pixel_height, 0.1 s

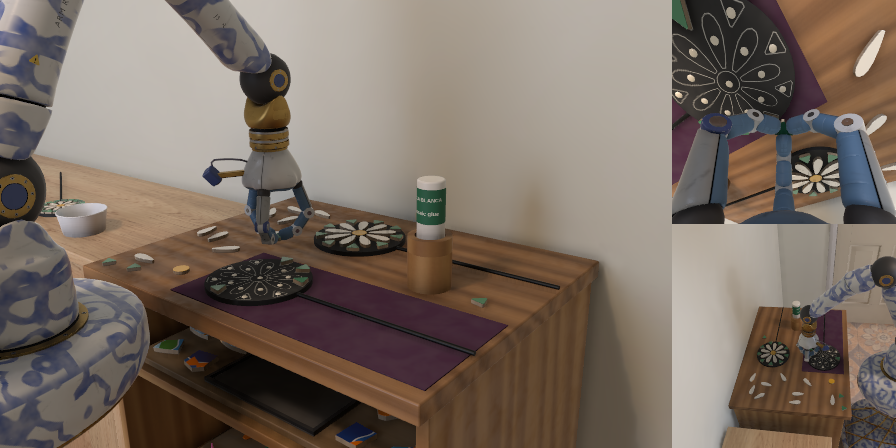R -105 349 996, 0 100 1, 24 -1 97, 9, tips 0 -13 131, 10 6 131, -11 6 131. Base. Camera 391, -1 31 95, 100 3 0

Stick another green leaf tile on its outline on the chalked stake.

R262254041499498501491t500505497i493497496m508496495 B500500500
